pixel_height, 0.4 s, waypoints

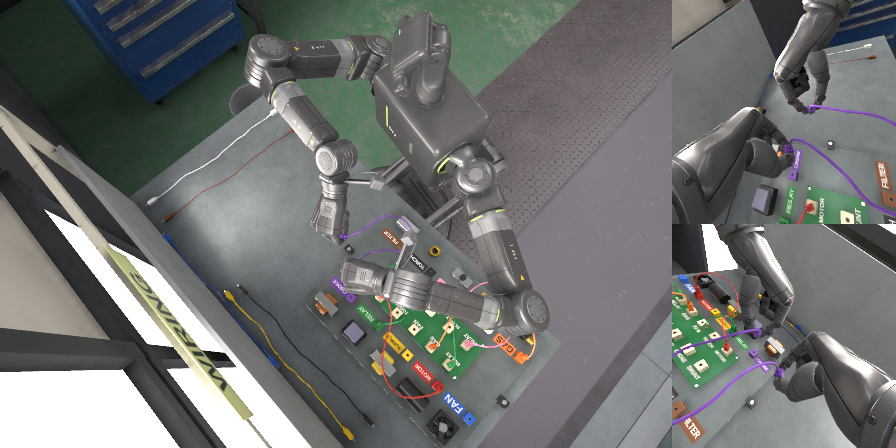R 6 958 308, 22 97 -9, -41 1 -91, 1, tips 15 35 124, 17 58 126, 7 45 62, -10 43 56, -22 42 51. L 47 959 224, 5 97 24, 97 1 -22, 1, tips 15 -35 124, 16 -58 125, 6 -45 63, -10 -43 56, -22 -42 51. Base. Camera 1169, -1 94 33, 100 1 0

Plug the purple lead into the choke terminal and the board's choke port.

R347267179494455474499t502517494i502484494r499499501l500500500 L397278183526487495499t503484494i503517493m500500500r500500500l500500500 B500500500
